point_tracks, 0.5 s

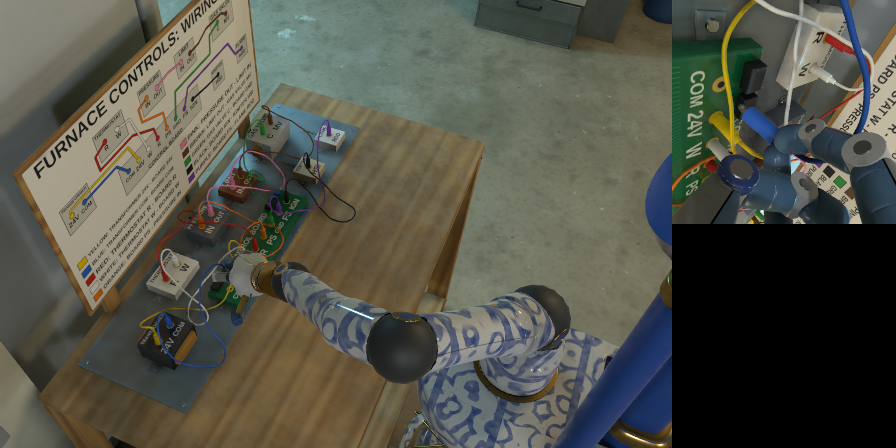R -229 98 1377, -60 -2 80, -45 -81 -36, 12, tips 0 28 102, 7 -2 141, -7 -2 141. Base. Camera 2071, 1 -63 -77
0: (254.3, 275.0, 1.281)
1: (229.5, 276.0, 1.383)
2: (221.7, 263.9, 1.371)
3: (0.000, 0.028, 0.102)
4: (0.007, -0.002, 0.141)
5: (-0.007, -0.002, 0.141)
base: (0.000, 0.000, 0.000)

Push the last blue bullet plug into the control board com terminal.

0: (250.3, 274.1, 1.291)
1: (226.2, 275.2, 1.393)
2: (217.8, 262.4, 1.381)
3: (0.000, 0.029, 0.102)
4: (-0.008, -0.003, 0.133)
5: (0.008, -0.004, 0.132)
